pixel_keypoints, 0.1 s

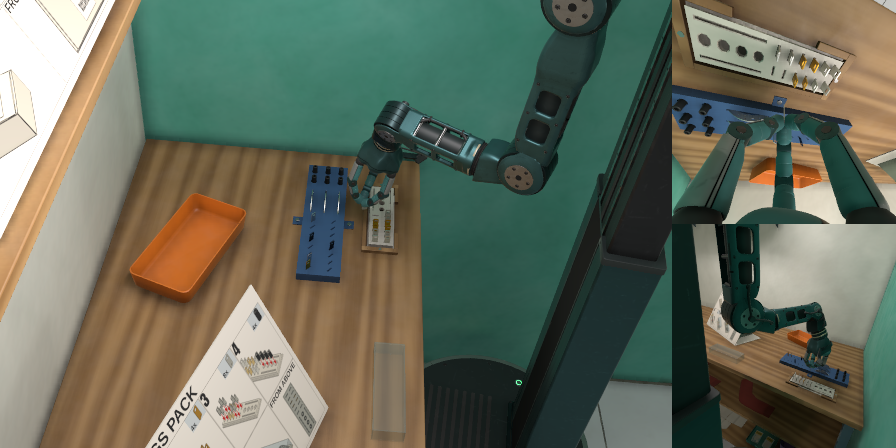R 58 -55 1789, -31 76 57, -24 52 -82, 0, tips 0 -7 153, 7 4 153, -5 3 152. Base. Camera 1292, 6 -71 -70

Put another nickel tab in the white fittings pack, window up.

R557397505539459506535465507t500508496i491494494m505497497 B500500500
